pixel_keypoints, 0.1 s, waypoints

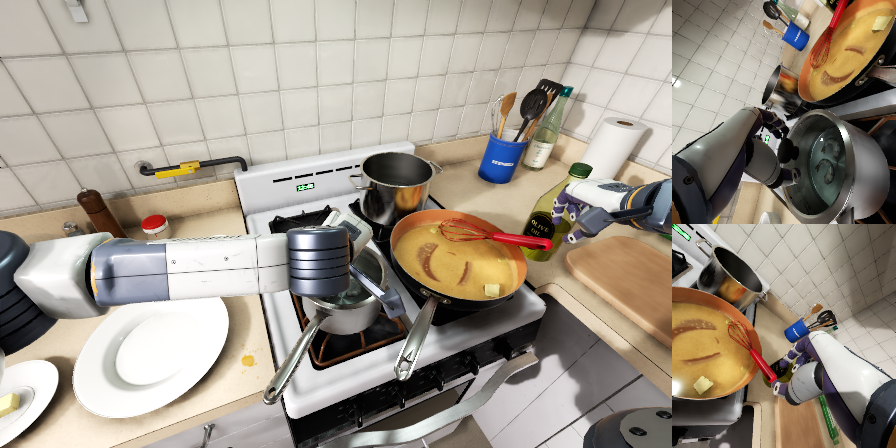R 405 7 518, 15 55 82, -6 -82 57, 12, tips 15 28 124, 15 66 126, 7 43 74, -10 40 66, -21 39 60. L 15 61 545, -18 44 88, -55 69 -46, 58, tips 15 -10 124, 24 -83 126, 6 -82 126, -10 -41 64, -22 -39 56. Base. Camera 557, 0 -78 -63

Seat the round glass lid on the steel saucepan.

R764436503729512504722494498t500500500i500500500m499500499r500500500l500500500 L524473434496546448518502447t500499500i500500500m500499500r500500502l501500502 B500500500
